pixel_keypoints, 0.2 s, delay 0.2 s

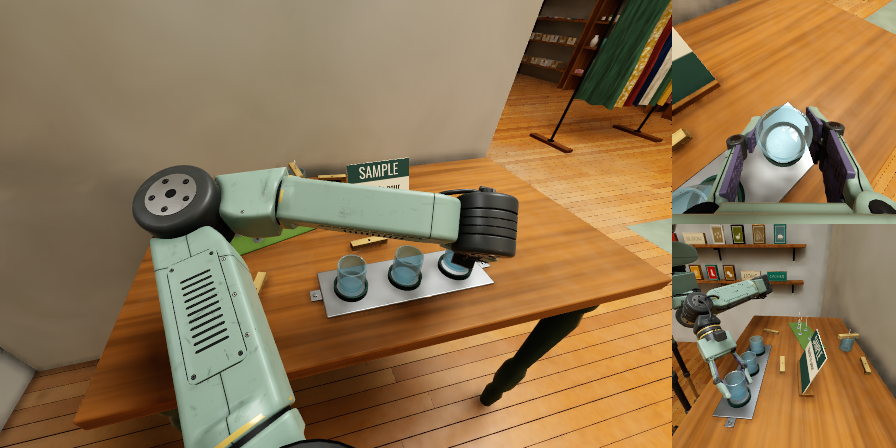R 257 43 552, 34 16 93, 88 30 -37, 54. Base. Camera 1289, 0 -78 -63

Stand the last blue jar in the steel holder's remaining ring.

R629530521607529515641546519 B500500500
